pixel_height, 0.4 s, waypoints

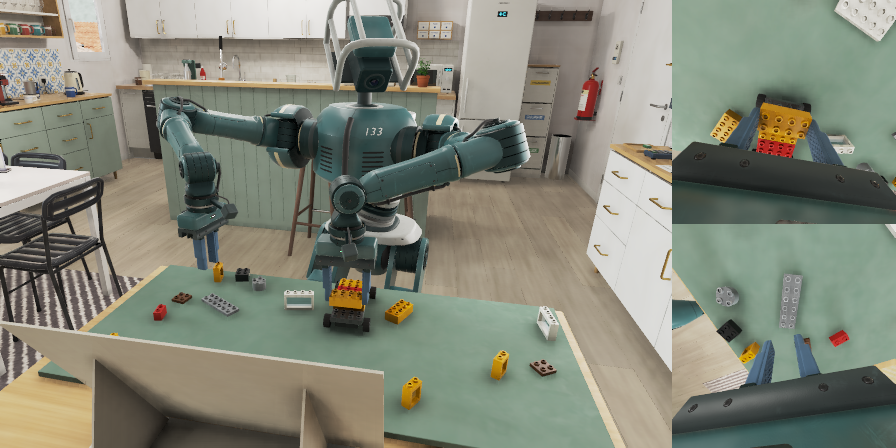R -277 439 894, 0 100 0, -37 0 -93, 29. L 26 456 778, 1 100 0, -98 1 20, 62. Base. Camera 546, 0 36 93, 100 -1 0

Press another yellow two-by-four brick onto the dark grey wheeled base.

R207259108 L347297085501497502489 B500500500
